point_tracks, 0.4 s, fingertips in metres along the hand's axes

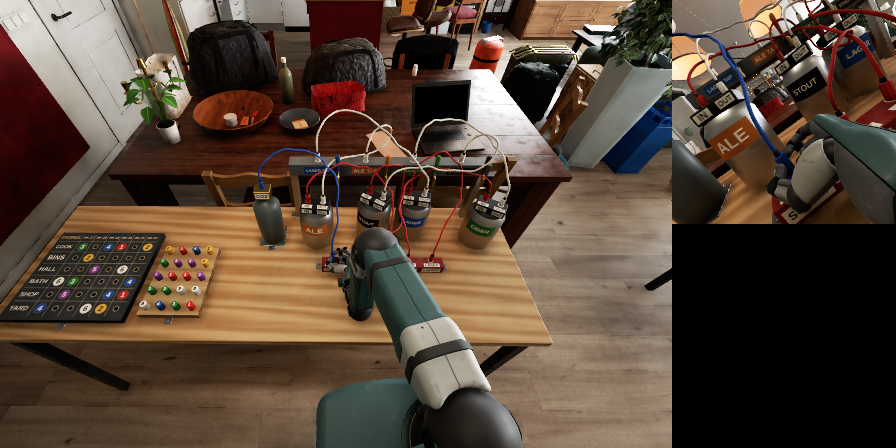R -20 113 1082, -77 -32 55, 60 -63 49, 6, tips 18 33 106, 18 62 108, 7 45 63. Base. Camera 949, 0 -65 -76
0: (356.5, 267.5, 1.016)
1: (327.3, 256.7, 1.076)
2: (331.6, 251.8, 1.088)
3 thumb: (0.018, 0.033, 0.106)
4 index: (0.018, 0.062, 0.108)
5 middle: (0.007, 0.045, 0.063)
base: (0.000, 0.000, 0.000)

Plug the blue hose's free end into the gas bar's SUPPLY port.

0: (356.6, 259.9, 0.991)
1: (327.4, 254.1, 1.060)
2: (332.3, 248.8, 1.075)
3 thumb: (0.018, 0.030, 0.106)
4 index: (0.018, 0.064, 0.108)
5 middle: (0.007, 0.044, 0.069)
